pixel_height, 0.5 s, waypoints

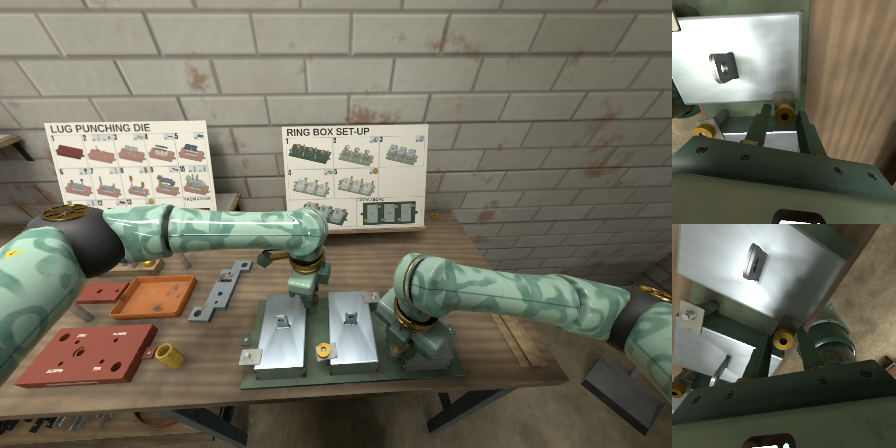R 127 483 189, 0 100 0, 69 0 -73, 36. L -58 482 300, -1 100 0, 22 0 98, 36. Base. Camera 571, 0 65 76, 100 0 0

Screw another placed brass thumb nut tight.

R399344088501373500500 L310294090501373500500 B500500500
